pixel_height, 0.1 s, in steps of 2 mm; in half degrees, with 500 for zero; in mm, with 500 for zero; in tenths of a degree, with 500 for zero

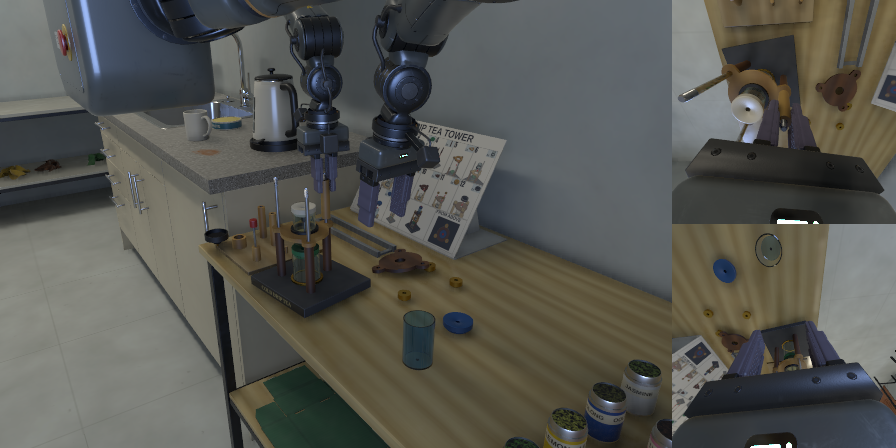R 68 303 787, -11 98 13, -79 -1 -61, 58. L -31 334 1027, 0 100 1, 93 0 36, 17. Base. Camera 1312, -1 38 93, 100 2 0

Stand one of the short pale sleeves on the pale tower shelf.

R381211505 L324188485500500500492 B500500500
